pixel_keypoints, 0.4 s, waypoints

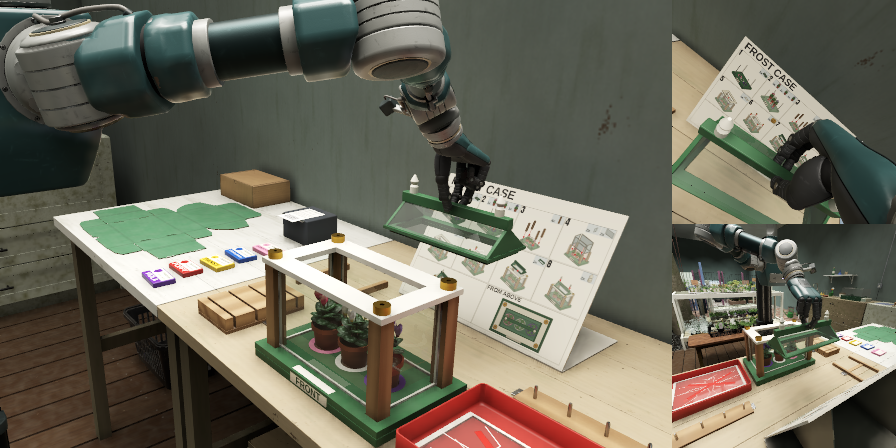R 209 -38 1054, -1 95 31, 75 -19 63, 11, tips 15 33 124, 23 59 125, 6 59 125, -10 42 56, -22 41 52. Base. Camera 565, 1 -95 -30

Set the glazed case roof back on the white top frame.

R555365420548475426557472420t501515495i499492497m500493497r500499500l500500500 B500500500
